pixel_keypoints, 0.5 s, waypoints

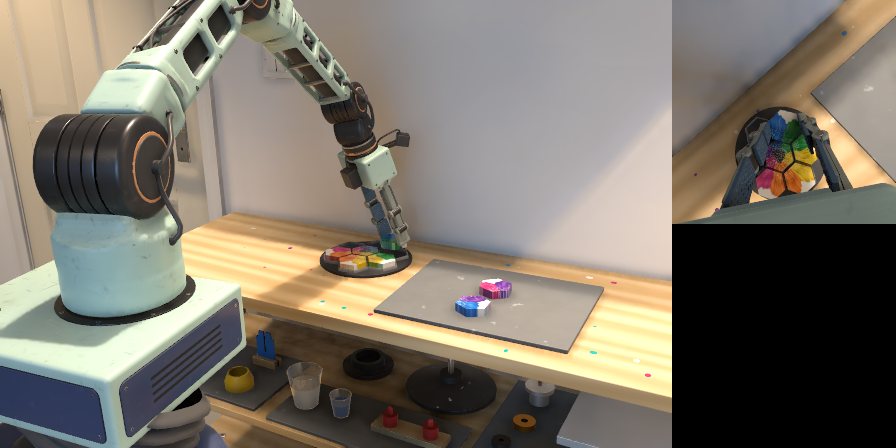R 109 12 1408, 34 81 47, 52 26 -81, 48. Camera 531, -5 -95 -32

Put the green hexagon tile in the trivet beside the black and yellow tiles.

R535438501545509498563521503
